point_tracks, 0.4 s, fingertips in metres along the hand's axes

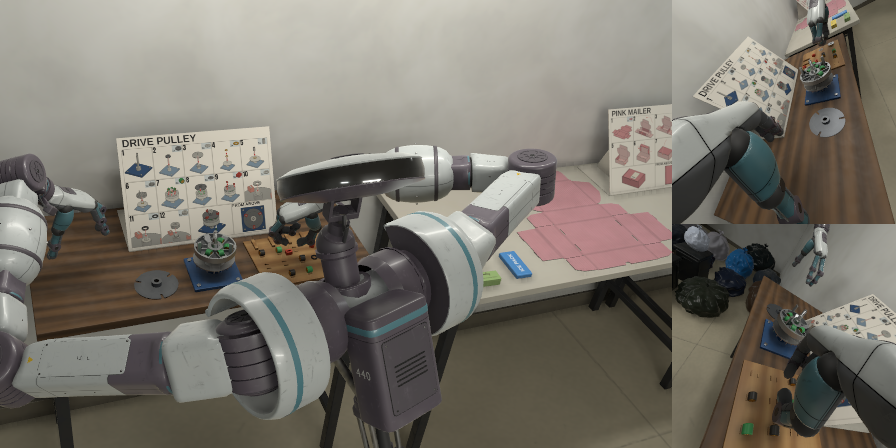R -116 54 2002, -17 77 61, -98 -8 -18, 8, tips 24 38 133, 26 79 135, 9 54 92. L -614 37 1808, -14 80 58, -61 40 -69, 119, tips 22 14 152, 30 -129 154, 5 -130 155. Camera 1326, 13 -80 -59
0: (297.6, 207.7, 1.928)
1: (296.3, 243.7, 2.004)
2: (285.8, 242.9, 1.999)
3 thumb: (0.024, 0.038, 0.133)
4 index: (0.026, 0.079, 0.135)
5 middle: (0.009, 0.054, 0.092)
10: (74.1, 197.4, 1.738)
11: (52.3, 251.1, 1.760)
12: (101.2, 226.9, 1.856)
13 thumb: (0.022, 0.014, 0.152)
14 index: (0.030, -0.129, 0.154)
15 middle: (0.005, -0.130, 0.155)

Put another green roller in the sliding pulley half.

0: (314.7, 220.0, 1.963)
1: (313.4, 255.2, 2.038)
2: (303.4, 256.0, 2.029)
5 middle: (0.009, 0.054, 0.093)
10: (74.3, 197.3, 1.738)
11: (52.5, 250.9, 1.760)
12: (101.3, 226.9, 1.856)
